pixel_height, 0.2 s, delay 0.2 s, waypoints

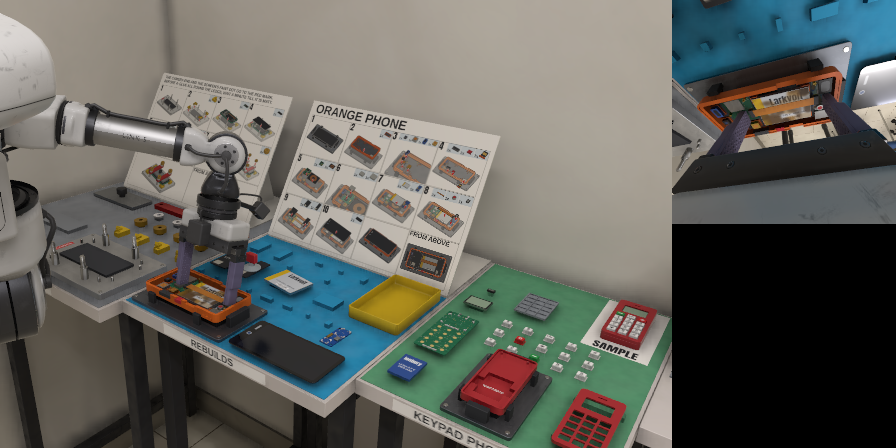R -197 510 929, -15 97 -21, 81 -1 -59, 101. Base. Camera 550, 1 39 92, 100 -3 0

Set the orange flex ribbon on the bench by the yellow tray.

R205286041500500500483 B500500500
